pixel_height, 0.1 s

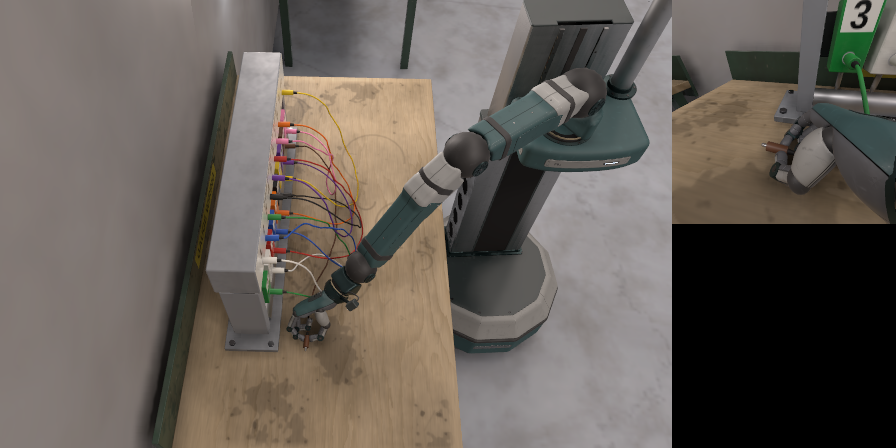R -74 1341 517, -10 75 -65, -99 -1 14, 2, tips 17 34 106, 19 57 108, 6 44 66. Base. Camera 1340, 0 84 54, 100 0 0

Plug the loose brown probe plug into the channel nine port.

R311337008500500500498t501508496i501491495m501500497
